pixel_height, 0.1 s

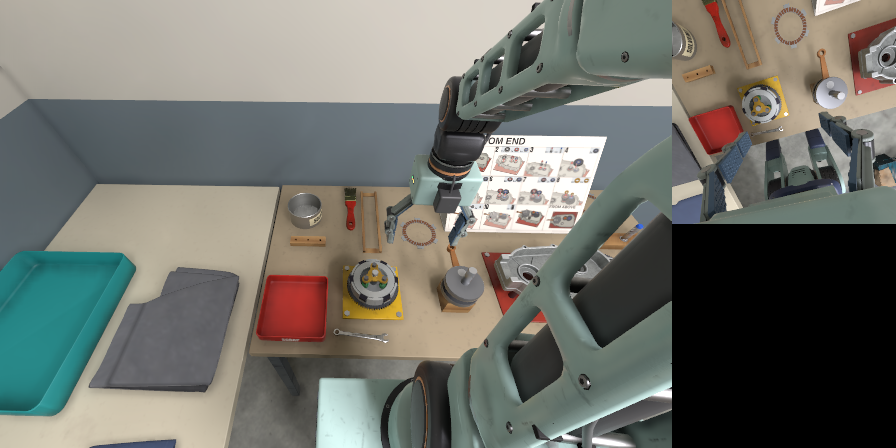R 173 473 354, 0 100 0, 100 0 -5, 114. Base. Camera 753, 0 77 63, 100 0 0

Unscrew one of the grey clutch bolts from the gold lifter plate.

R407244246500508500460 B500500500
